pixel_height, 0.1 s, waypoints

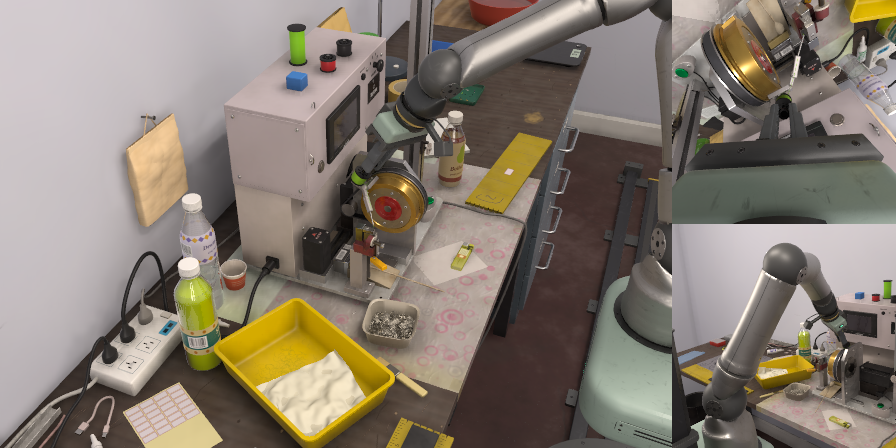R 56 684 1086, -47 86 21, -70 -22 -68, 14. Camera 923, -1 60 80, 100 2 0

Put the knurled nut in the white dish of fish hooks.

R381161253495510502486
